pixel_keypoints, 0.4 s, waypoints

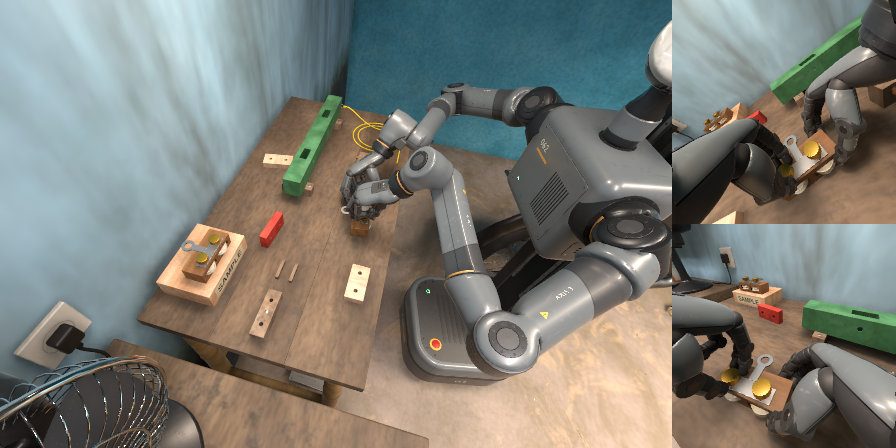R 73 -68 886, 5 96 29, -100 3 9, 43, tips 17 16 124, 26 76 124, 6 76 124, -14 43 56. L 80 -26 818, -6 62 78, 99 15 -4, 18, tips 17 -31 124, 25 -64 125, 6 -66 125, -13 -40 67. Base. Camera 674, 6 -62 -78

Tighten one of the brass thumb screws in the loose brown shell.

R523398499533462500515463499t502524495i501490499m500488497r500500500 L537434499533486497525482500t502482493i499512496m500511496r500500495 B500500500
